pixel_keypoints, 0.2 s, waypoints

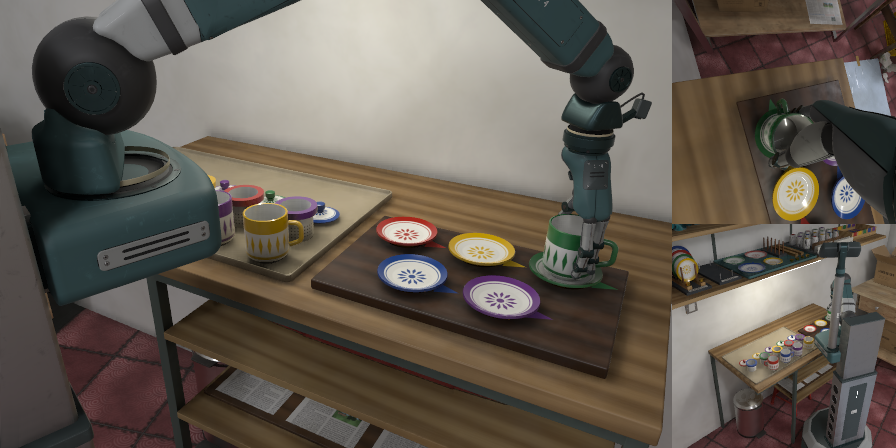R 360 -1 877, -3 46 89, 5 89 -45, 83, tips 12 30 127, 24 127 113, 4 130 119. Base. Camera 484, 0 -90 -44

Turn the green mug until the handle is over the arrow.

R765438501724461497738537505t500510498i499498501m500498500 B500500500
